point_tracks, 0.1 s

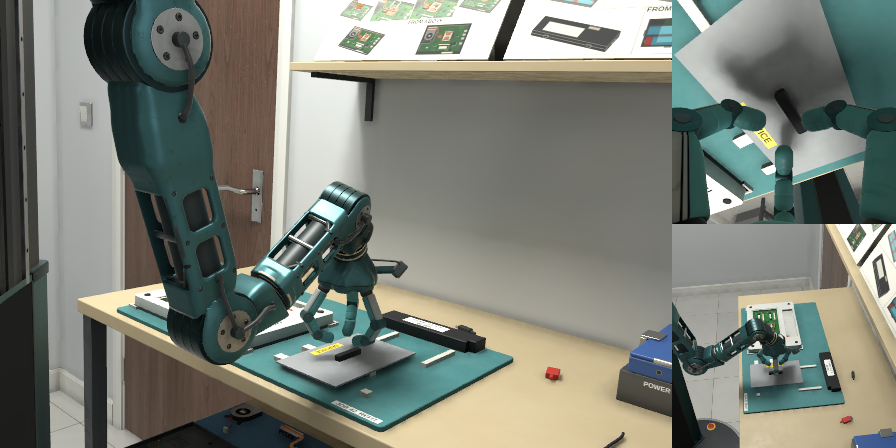R 13 193 1074, -5 98 17, -20 16 -97, 37, tips 0 -27 136, 23 13 136, -23 13 136. Base. Camera 416, 5 -98 -17
0: (347.3, 269.6, 1.054)
1: (346.4, 335.4, 1.102)
2: (339.9, 346.9, 1.047)
3: (0.000, -0.027, 0.136)
4: (0.023, 0.013, 0.136)
5: (-0.023, 0.013, 0.136)
base: (0.000, 0.000, 0.000)

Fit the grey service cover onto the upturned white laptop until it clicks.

0: (346.7, 280.1, 1.057)
1: (346.0, 345.1, 1.105)
2: (339.2, 357.2, 1.050)
3: (0.000, -0.028, 0.136)
